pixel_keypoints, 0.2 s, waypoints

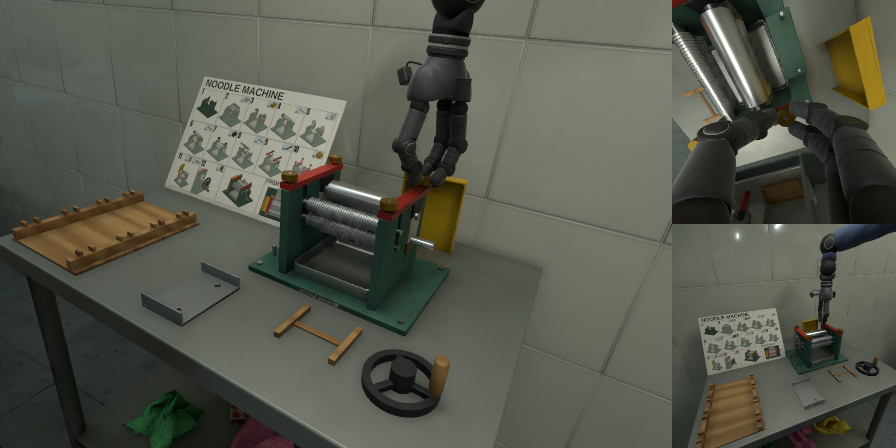R 144 -85 679, -10 91 41, 81 -16 56, 13, tips 0 -19 177, 15 16 178, -15 17 178. Camera 1193, 8 -91 -42

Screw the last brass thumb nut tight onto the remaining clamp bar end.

R601308500583422504591419495t500503499i500498499m500498499
